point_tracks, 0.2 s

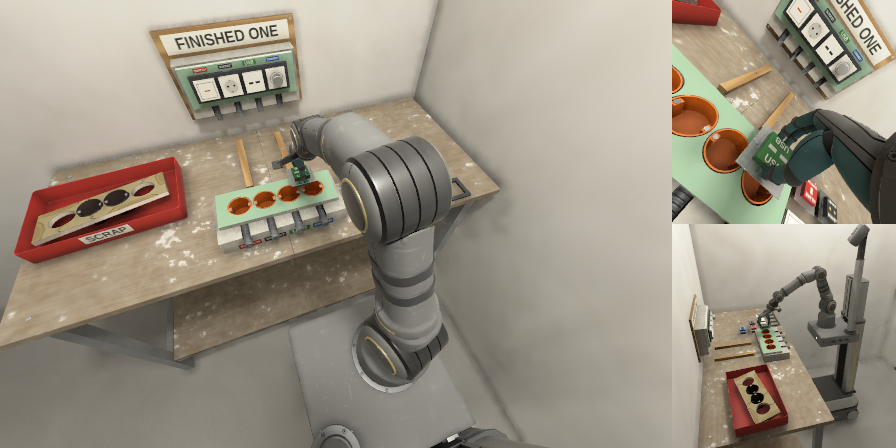R -99 -147 724, 0 57 82, -35 -77 54, 38, tips 13 13 105, 20 63 105, 5 63 105. Base. Camera 642, 0 -57 -82
0: (293.4, 132.5, 0.626)
1: (302.1, 176.6, 0.709)
2: (296.4, 162.8, 0.740)
3: (0.013, 0.013, 0.105)
4: (0.020, 0.063, 0.105)
5: (0.005, 0.063, 0.105)
base: (0.000, 0.000, 0.000)

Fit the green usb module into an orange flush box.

0: (277.0, 141.8, 0.622)
1: (286.8, 183.2, 0.709)
2: (283.1, 172.7, 0.732)
3: (0.016, 0.051, 0.091)
4: (0.018, 0.044, 0.100)
5: (0.004, 0.044, 0.099)
